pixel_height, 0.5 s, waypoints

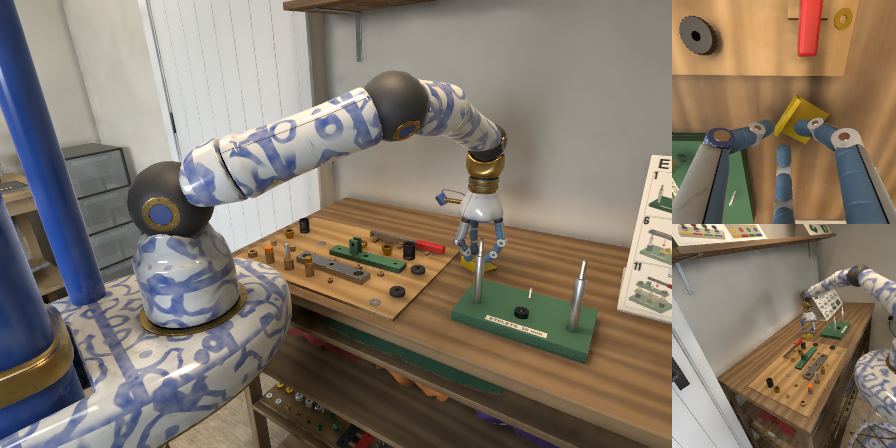R 294 417 808, -1 100 0, 92 0 40, 28, tips 0 -22 147, 19 11 146, -19 11 147. Base. Camera 464, -2 38 93, 100 6 0

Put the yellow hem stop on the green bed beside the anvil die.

R475260026501501499500t500500500i500500500m500500500 B500500500
